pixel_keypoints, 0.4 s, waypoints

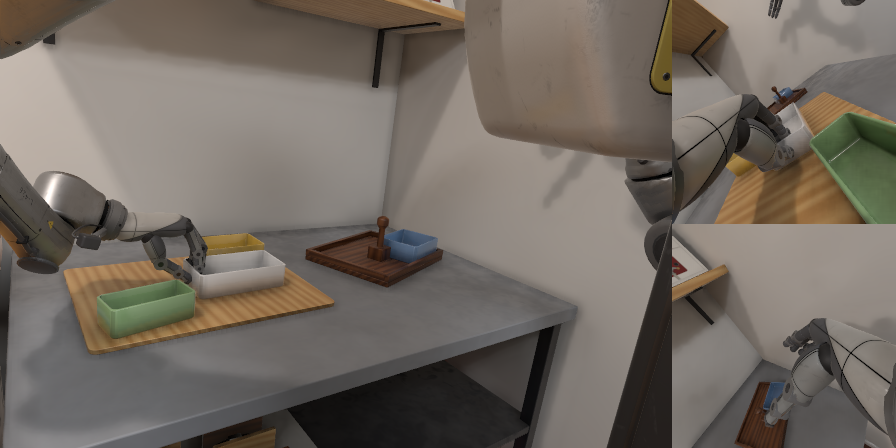R 342 -255 851, -73 36 58, 60 -7 80, 104, tips 9 -10 133, 25 112 135, 7 113 135, -11 113 131. L -254 87 807, 29 82 49, -77 50 -39, 0, tips 17 -43 133, 25 -57 135, 9 -57 134, -12 -59 131. Base. Camera 352, 10 -96 -25

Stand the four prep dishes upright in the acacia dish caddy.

R751236500673283500692300500i500500500r500500500 L323420474351517476361508476t504462479i495523487m497512493r500505498 B500500500
